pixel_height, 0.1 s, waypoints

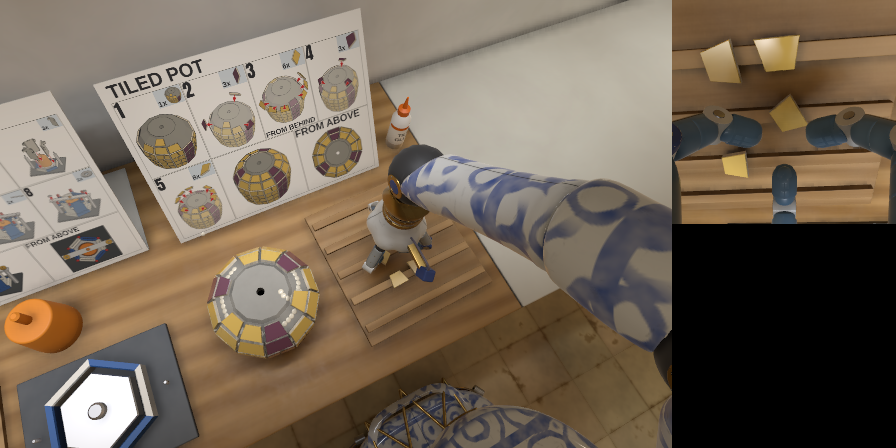R 124 660 249, 1 100 1, -99 1 12, 34, tips 0 -25 133, 22 12 132, -21 13 133. Base. Camera 713, 5 91 40, 100 -5 0

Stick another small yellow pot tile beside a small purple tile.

R383250034500500500501i501500500m500500500 B500499500
